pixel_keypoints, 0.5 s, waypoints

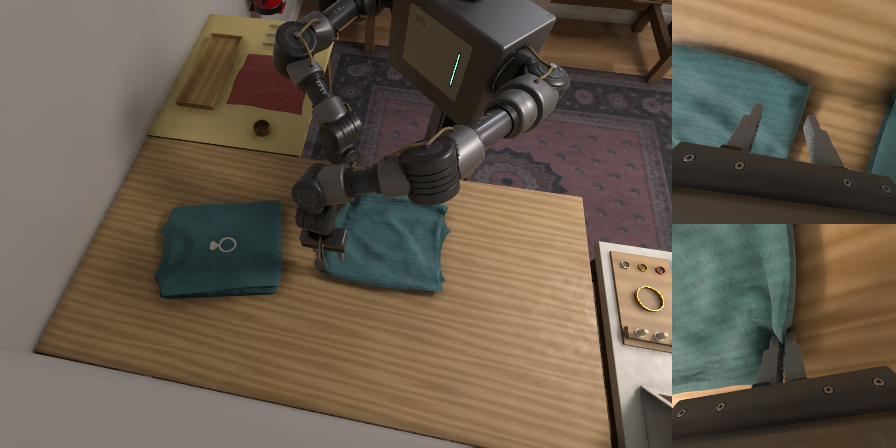R 41 -77 1150, 13 48 87, -95 -19 24, 5. L -16 80 1020, 13 47 87, -96 -14 22, 52. Base. Camera 1016, -3 -46 -89

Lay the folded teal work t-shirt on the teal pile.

R508426500515462501510460499 L486524546480548541505554541 B500500500
